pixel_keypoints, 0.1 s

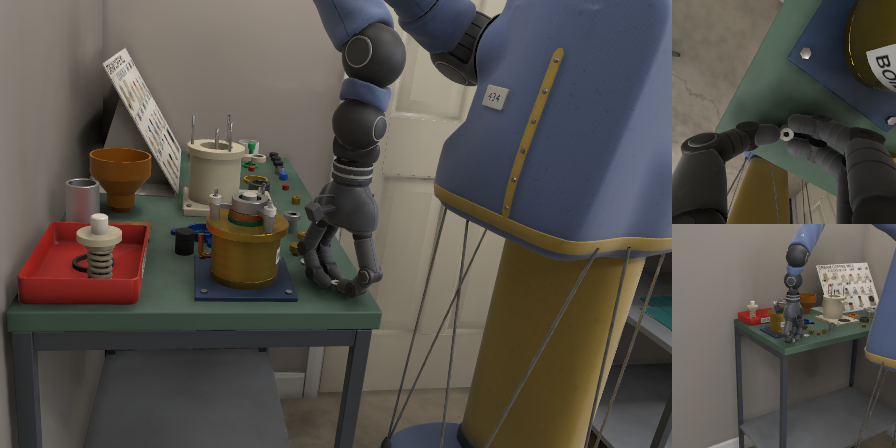R 1 102 918, -12 93 34, -68 -33 65, 7, tips 0 -16 158, 15 14 159, -15 14 159. Camera 400, 13 -94 -33

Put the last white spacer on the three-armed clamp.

R510475494506586496496578493t500501499i500500500m500498499
